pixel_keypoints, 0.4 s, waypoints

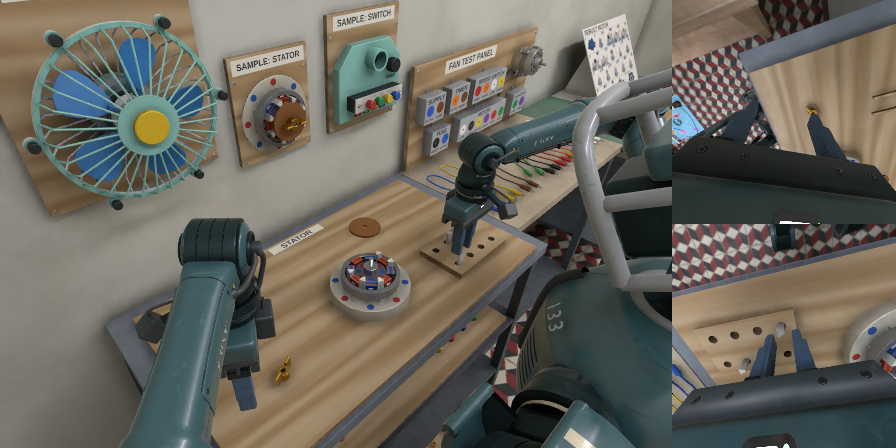R 258 43 888, 1 81 59, -73 41 -55, 23. L -117 193 558, 1 81 59, -21 -58 79, 70. Base. Camera 642, -1 -81 -59

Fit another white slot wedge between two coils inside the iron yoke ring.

R633470518629535517617548518 L395625500 B500500500
